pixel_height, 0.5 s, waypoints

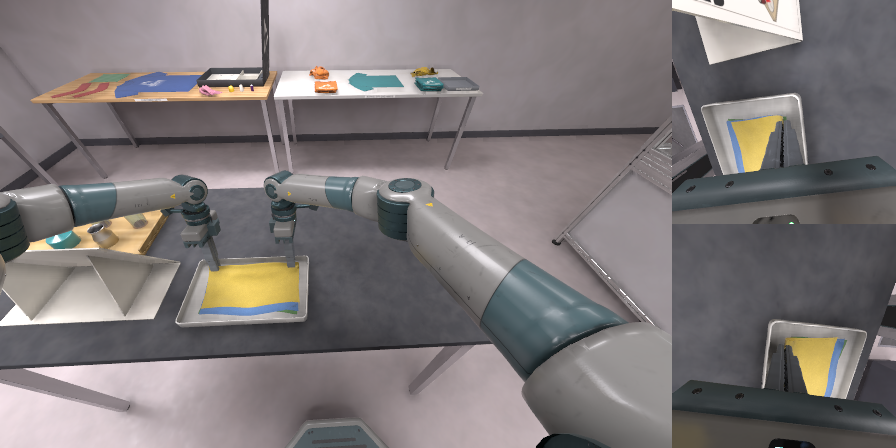R -141 648 463, 1 97 -26, 5 -26 -97, 2. L -379 648 448, 2 97 -25, -4 25 97, 2. Base. Camera 683, 0 72 70, 100 0 0

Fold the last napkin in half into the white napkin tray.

R290261036500500500516 L214265036500500500516 B500500500
